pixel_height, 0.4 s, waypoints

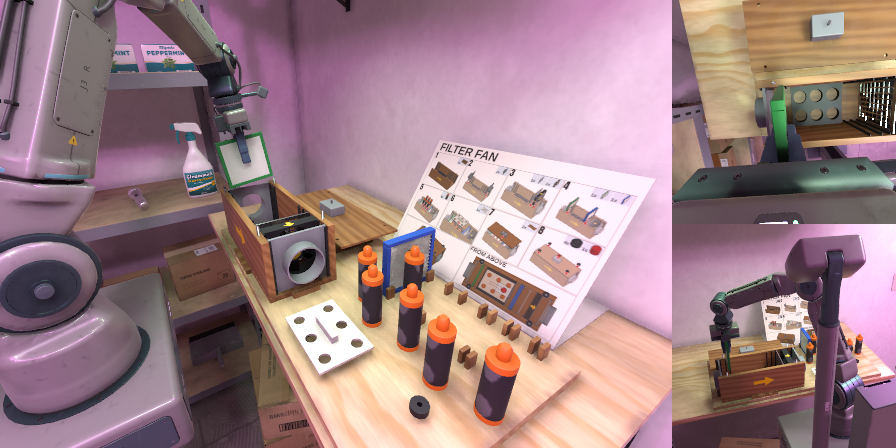R -243 177 801, 11 99 7, 49 1 -87, 9. Base. Camera 416, -2 42 91, 100 4 0

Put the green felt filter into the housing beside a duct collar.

R251187157492500513497 B500500500
